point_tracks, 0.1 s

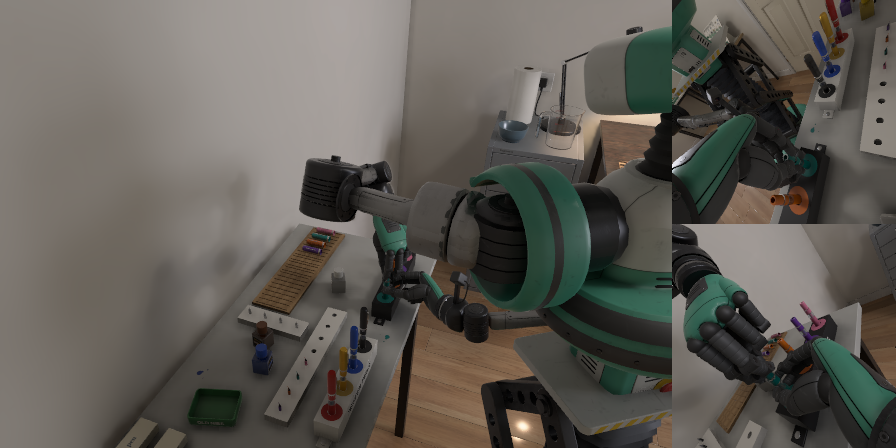R 121 145 1200, -95 6 30, 23 -53 82, 7, tips 15 35 124, 23 57 125, 5 58 125, -10 43 56, -22 42 51. L 115 110 1183, 1 84 54, -40 -49 78, 0, tips 16 -39 123, 24 -56 126, 5 -51 124, -10 -43 56, -22 -42 51. Base. Camera 840, 0 -84 -54
0: (440.3, 284.8, 1.164)
1: (386.6, 289.7, 1.189)
2: (388.3, 282.3, 1.211)
3: (0.015, 0.035, 0.124)
4: (0.023, 0.057, 0.125)
5: (0.005, 0.058, 0.125)
6: (-0.010, 0.043, 0.056)
7: (-0.022, 0.042, 0.051)
10: (388.1, 227.0, 1.118)
11: (383.8, 268.9, 1.191)
12: (388.0, 273.9, 1.175)
13: (0.016, -0.039, 0.123)
14: (0.024, -0.056, 0.126)
15: (0.005, -0.051, 0.124)
16: (-0.010, -0.043, 0.056)
17: (-0.022, -0.042, 0.051)
base: (0.000, 0.000, 0.000)

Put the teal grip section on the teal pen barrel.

0: (440.4, 285.0, 1.164)
1: (386.9, 288.9, 1.191)
2: (388.1, 283.5, 1.208)
3: (0.018, 0.063, 0.112)
4: (0.021, 0.042, 0.119)
5: (0.005, 0.044, 0.119)
6: (-0.010, 0.044, 0.055)
10: (389.5, 227.0, 1.120)
11: (386.5, 269.1, 1.191)
12: (386.8, 274.4, 1.174)
13: (0.016, -0.052, 0.118)
14: (0.022, -0.045, 0.121)
15: (0.006, -0.048, 0.122)
16: (-0.011, -0.044, 0.055)
